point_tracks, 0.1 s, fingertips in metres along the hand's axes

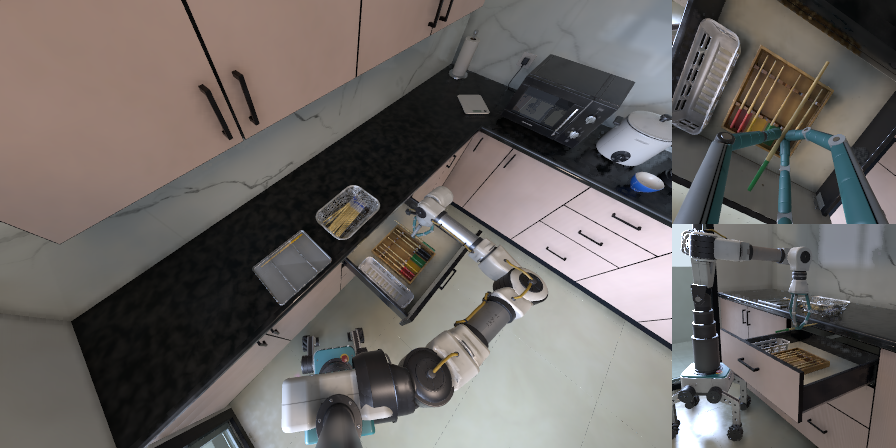R 387 53 1088, 1 51 86, 71 -61 35, 4, tips 0 -10 199, 5 5 198, -5 5 198. Base. Camera 1162, -1 -50 -87
0: (422.7, 221.2, 0.985)
1: (413.1, 235.4, 1.084)
2: (416.0, 232.3, 1.093)
3 thumb: (0.000, -0.010, 0.199)
4 index: (0.005, 0.005, 0.198)
5 middle: (-0.005, 0.005, 0.198)
base: (0.000, 0.000, 0.000)

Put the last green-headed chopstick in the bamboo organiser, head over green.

0: (420.5, 227.9, 1.042)
1: (411.8, 240.4, 1.142)
2: (414.2, 237.9, 1.149)
3 thumb: (0.000, -0.003, 0.196)
4 index: (0.001, 0.001, 0.196)
5 middle: (0.000, 0.001, 0.196)
